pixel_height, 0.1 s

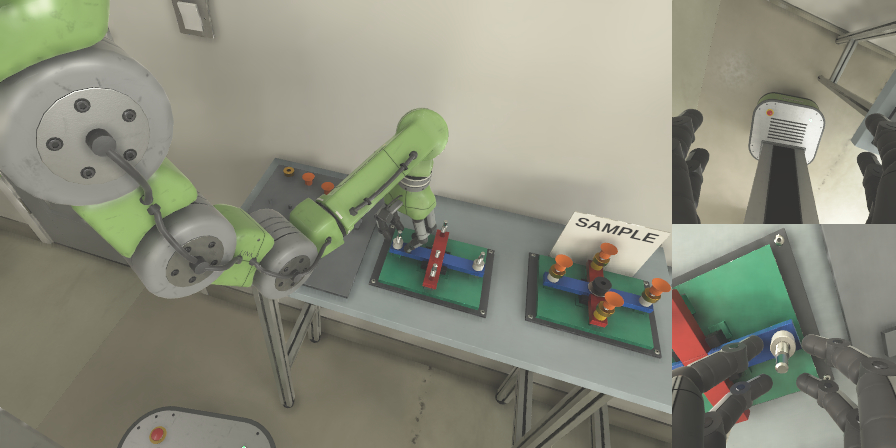R 139 666 573, 0 100 0, -78 0 63, 30, tips 18 -24 147, 18 23 147, -18 18 147, -18 -18 147. L -432 552 646, 0 100 0, 100 0 2, 126, tips 18 74 147, 18 -74 147, -18 -74 147, -18 74 147. Base. Camera 721, 0 74 67, 100 0 0

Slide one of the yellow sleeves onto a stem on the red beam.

R402234056500500500499t500501500i500500500m500505500r500495500 L113168168
